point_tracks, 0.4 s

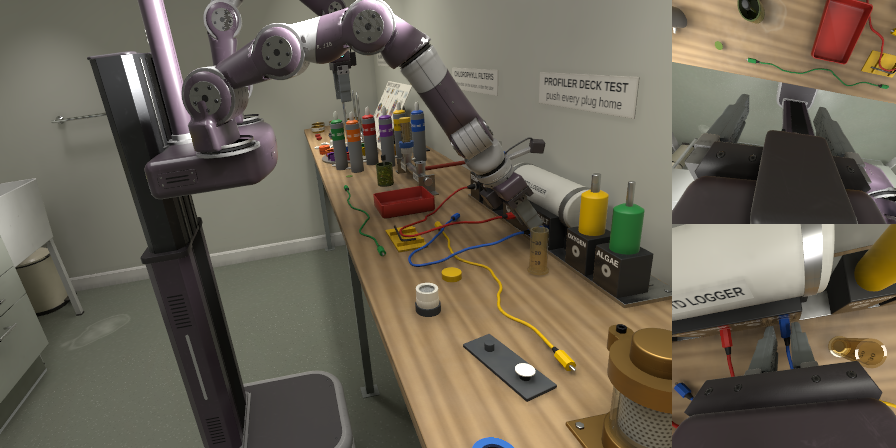R 396 -8 901, 64 69 35, 12 35 -93, 22. L 21 -369 1268, 13 92 36, 13 35 -93, 94. Base. Camera 1293, -13 -92 -36
0: (498.4, 176.6, 0.860)
1: (522.9, 215.5, 0.921)
2: (533.9, 222.6, 0.882)
10: (337.1, 50.7, 1.224)
11: (345.3, 96.7, 1.215)
12: (339.6, 93.5, 1.321)
base: (0.000, 0.000, 0.000)

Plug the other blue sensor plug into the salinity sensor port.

0: (475.2, 160.2, 0.881)
1: (495.9, 196.8, 0.954)
2: (509.3, 202.1, 0.916)
10: (336.6, 50.6, 1.224)
11: (344.9, 96.6, 1.215)
12: (339.2, 93.5, 1.321)
